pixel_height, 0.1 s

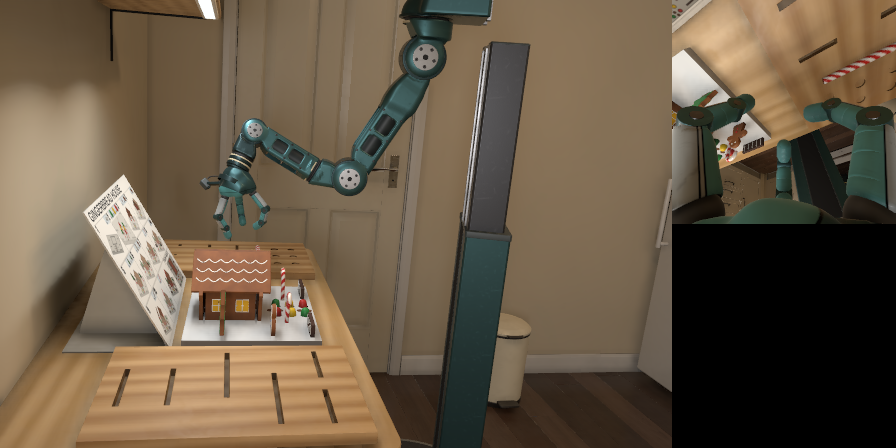R -208 375 1503, 18 98 6, 73 -17 66, 60, tips 0 -47 152, 29 17 139, -30 17 141. Base. Camera 513, 2 22 97, 100 -7 0

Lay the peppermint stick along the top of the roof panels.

R248233112500518506487t500512489i497498498m503498496 B500500500
